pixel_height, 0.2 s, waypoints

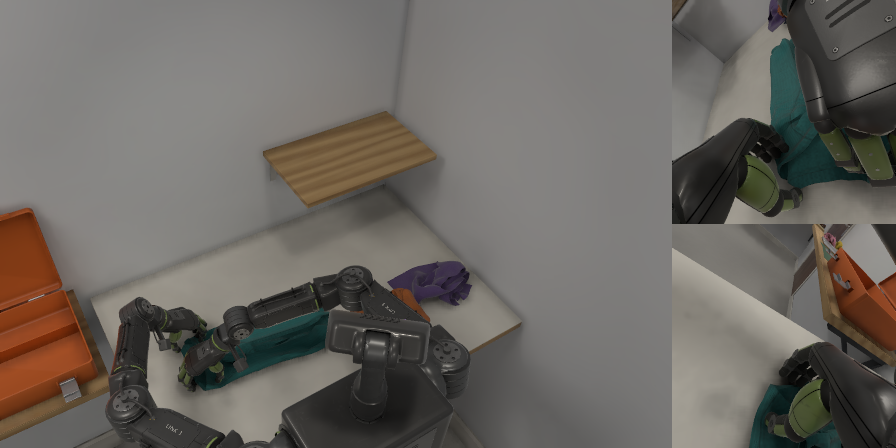R -272 1413 855, 0 100 1, -94 1 -33, 50, tips 15 14 124, 21 79 125, 4 79 125, -12 79 122, -27 81 109. L -333 1412 975, 0 100 2, -80 1 -61, 49, tips 14 -15 124, 21 -79 125, 4 -79 125, -13 -79 122, -27 -80 109. Base. Camera 1429, 3 70 72, 100 -5 0

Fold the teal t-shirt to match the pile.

R204382014500500500479t501519497i500491499m501495499r500496500l500495500 L188343014499500500491t501496500i500501500m500502500r500505500l500505500 B500500500
